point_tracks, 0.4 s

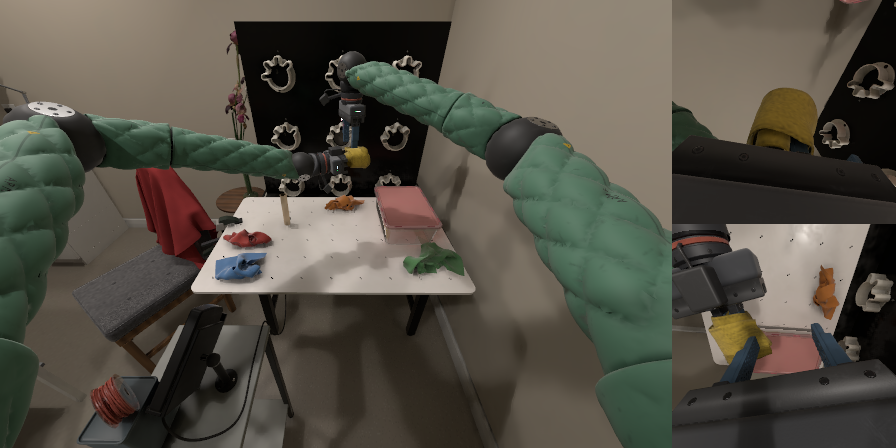R 48 -282 831, 0 80 59, -31 -56 77, 70. L 89 -220 805, 95 -20 24, -31 -51 80, 4. Base. Head 2 36. Camera 636, 0 -80 -60
0: (350.3, 102.0, 0.759)
1: (354.0, 144.8, 0.796)
2: (344.7, 136.8, 0.865)
10: (327.1, 161.8, 0.777)
11: (360.3, 155.6, 0.815)
12: (363.2, 157.7, 0.796)
base: (0.000, 0.000, 0.000)
head: (0.035, 0.630)

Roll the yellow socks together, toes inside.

0: (348.8, 105.8, 0.776)
1: (352.4, 147.5, 0.814)
2: (343.5, 139.3, 0.882)
10: (327.1, 162.1, 0.778)
11: (360.5, 156.0, 0.814)
12: (362.9, 157.8, 0.798)
head: (0.034, 0.628)
